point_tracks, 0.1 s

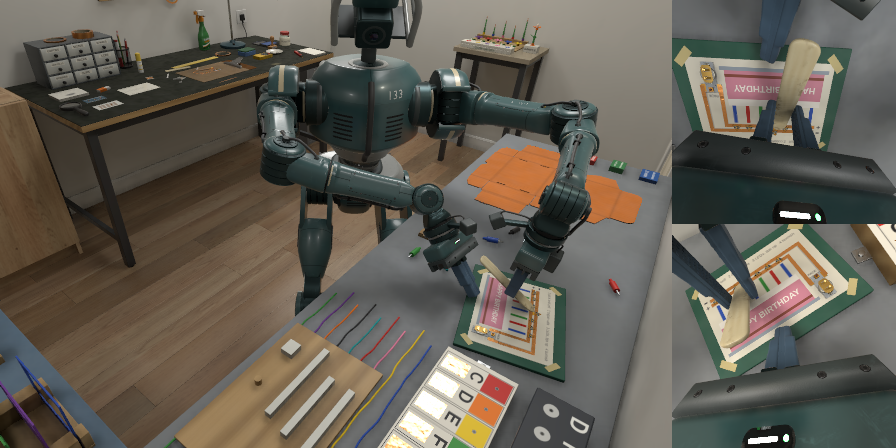R 278 135 892, 46 89 2, -71 39 -58, 0. L 353 123 868, -14 76 63, 56 -46 69, 23. Base. Camera 635, 3 -82 -57
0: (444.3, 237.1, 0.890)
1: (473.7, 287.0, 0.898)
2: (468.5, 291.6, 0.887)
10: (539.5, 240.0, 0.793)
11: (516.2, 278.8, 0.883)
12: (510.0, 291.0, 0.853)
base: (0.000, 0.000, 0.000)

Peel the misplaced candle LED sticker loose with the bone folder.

0: (444.4, 239.8, 0.892)
1: (473.1, 289.6, 0.902)
2: (467.9, 294.2, 0.890)
10: (540.3, 240.2, 0.792)
11: (515.1, 282.1, 0.874)
12: (512.3, 287.7, 0.860)
